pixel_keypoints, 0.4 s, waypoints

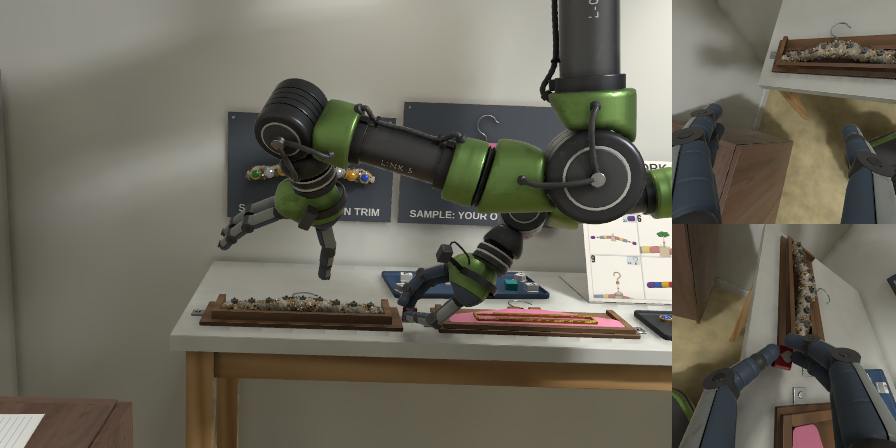R 122 137 1201, -78 45 44, -5 -74 67, 8, tips 0 -13 145, 12 9 145, -12 15 147. L -82 42 1032, -42 63 65, 90 35 25, 126, tips 0 75 145, 12 -74 147, -12 -74 147. Base. Camera 422, 4 -98 -20

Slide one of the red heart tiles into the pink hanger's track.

R681533544622597524618586522t500504499i500501500m500494498 L475460500488568500392516500 B500500500
